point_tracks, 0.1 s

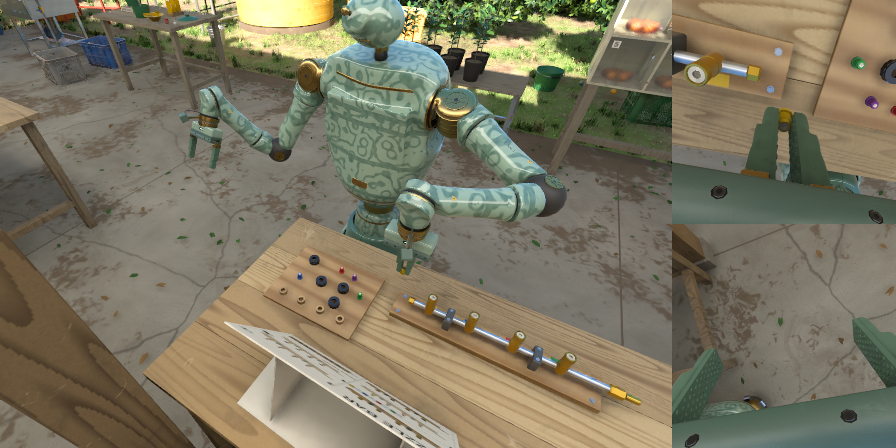R -475 -228 1225, -29 91 30, -80 -40 45, 110. L 167 107 845, -1 74 67, -86 -35 37, 11. Base. Camera 791, 0 -74 -67
0: (206.8, 124.8, 1.188)
1: (212.6, 164.4, 1.195)
2: (189.8, 152.9, 1.254)
10: (411.0, 231.1, 0.765)
11: (397.5, 264.2, 0.851)
12: (409.3, 269.2, 0.839)
base: (0.000, 0.000, 0.000)

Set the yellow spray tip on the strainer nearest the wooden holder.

0: (206.8, 124.7, 1.188)
1: (212.6, 164.4, 1.195)
2: (189.8, 152.8, 1.254)
10: (430.5, 242.2, 0.743)
11: (415.3, 275.4, 0.829)
12: (426.5, 280.2, 0.819)
